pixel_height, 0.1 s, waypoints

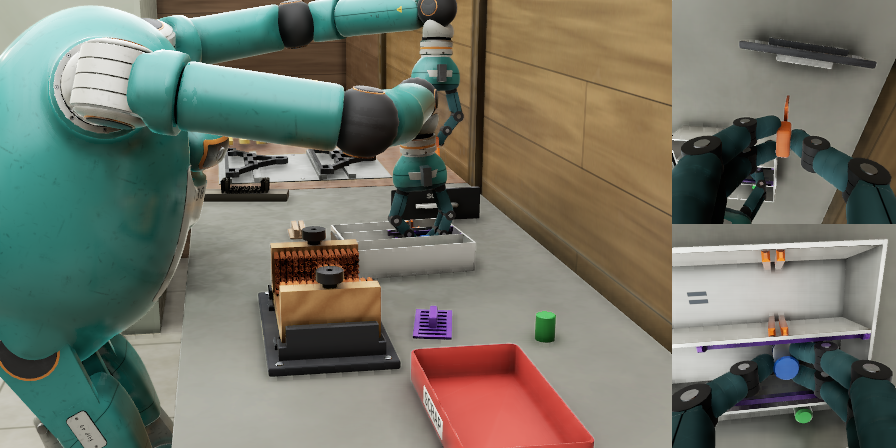R 142 436 1529, 7 100 4, 98 -8 21, 11, tips 0 -16 144, 12 12 145, -12 13 145. L 178 300 1731, -2 99 -14, 98 5 21, 4, tips 0 11 145, 12 -11 146, -12 -11 146. Base. Camera 473, 0 26 97, 100 1 0

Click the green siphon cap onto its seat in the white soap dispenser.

R425218073500500500507t500496500i500505500m500505500 L432137174500500500496t500472483i500526485m500525486 B499500500
